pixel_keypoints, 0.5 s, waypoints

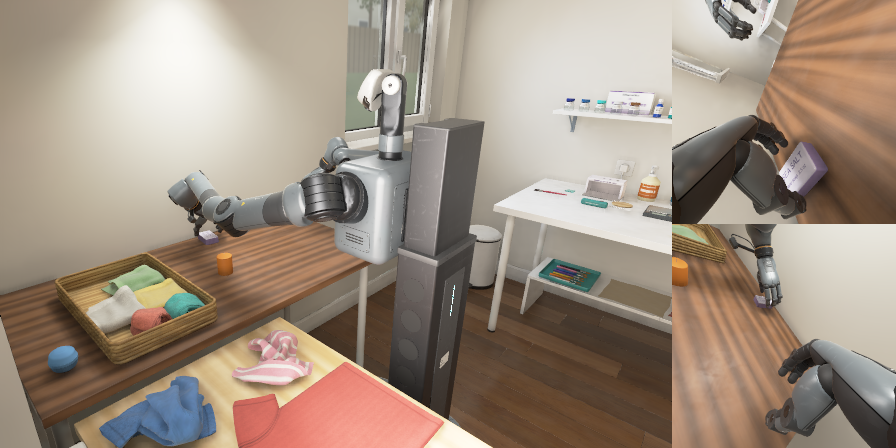R -88 -91 1605, 5 94 34, -96 -5 28, 50, tips 17 14 124, 27 80 125, 6 80 125, -16 80 121. L -480 24 1570, -29 71 65, -78 22 -59, 70, tips 17 -4 124, 28 -90 124, 6 -90 125, -16 -90 121. Base. Camera 1378, 2 -93 -36

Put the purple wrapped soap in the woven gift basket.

R474417500486464499467463501t500500500i500500500m500500500r500499500 L375474503360514500384505504t500501500i500500500m500500499r500500500 B500500500
